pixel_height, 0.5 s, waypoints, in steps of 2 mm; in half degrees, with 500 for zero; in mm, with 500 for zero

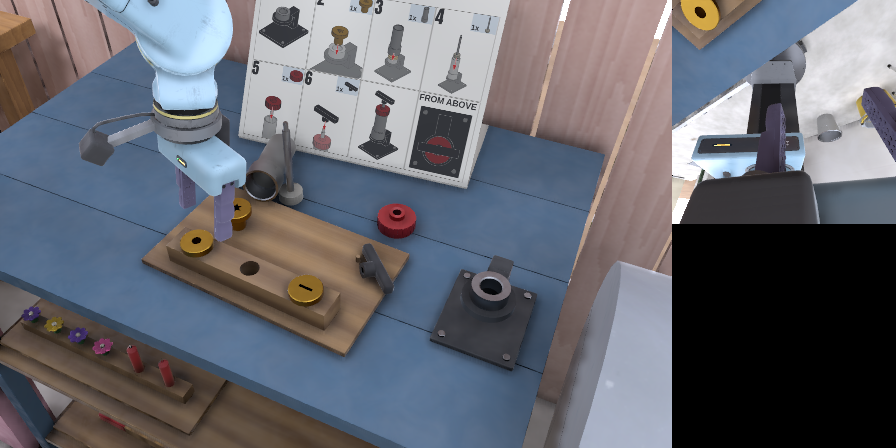R -166 463 526, -11 99 -11, 67 0 -74, 59. Camera 1483, -1 69 72, 100 1 0

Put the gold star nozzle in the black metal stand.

R221174458491481508500
